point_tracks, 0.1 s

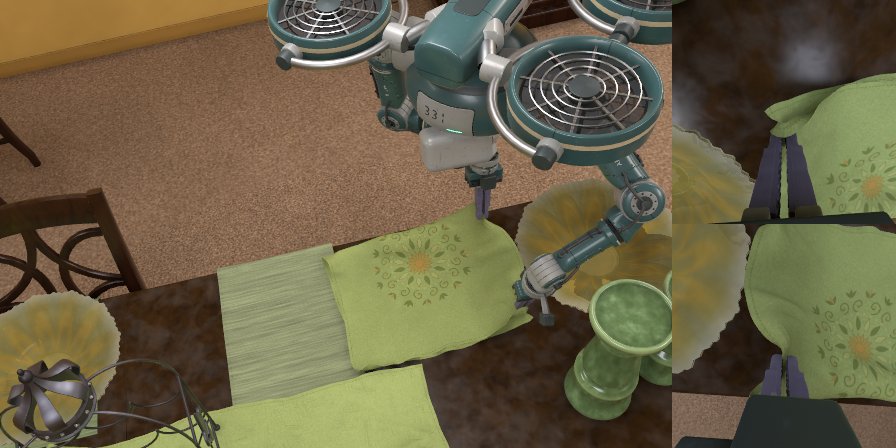R 361 -26 1683, 10 79 61, -98 19 -10, 5. L 432 186 1581, 2 40 92, -98 20 -6, 5. Camera 1510, -12 -58 -80
0: (482.6, 172.1, 1.610)
1: (485.7, 211.6, 1.684)
2: (476.1, 213.5, 1.681)
10: (533.4, 286.7, 1.471)
11: (515.6, 303.9, 1.580)
12: (525.9, 301.7, 1.582)

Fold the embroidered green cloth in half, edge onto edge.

0: (482.7, 172.1, 1.610)
1: (485.6, 211.6, 1.684)
2: (476.2, 213.5, 1.681)
10: (528.5, 280.7, 1.447)
11: (514.6, 299.7, 1.555)
12: (523.1, 297.8, 1.556)
